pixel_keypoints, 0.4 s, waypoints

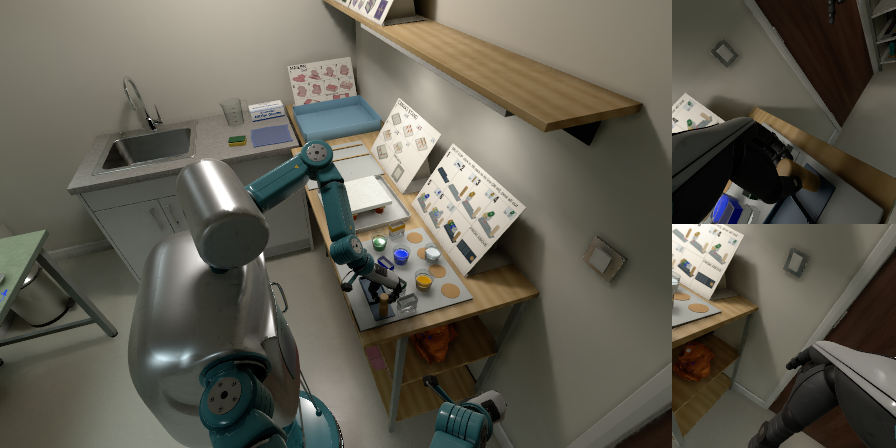R 294 401 737, -2 55 84, 96 -24 17, 71, tips 15 -12 123, 16 105 124, 6 43 74. L 144 221 1009, 6 75 66, -100 2 7, 19, tips 16 -28 124, 21 -63 125, 3 -61 125. Base. Camera 1832, -6 -75 -66

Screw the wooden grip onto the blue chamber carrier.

R657766499617784500651764498t500500500i500499500m500500500 L548571503544608508551614499t503471489i499518493m501510496 B500500500
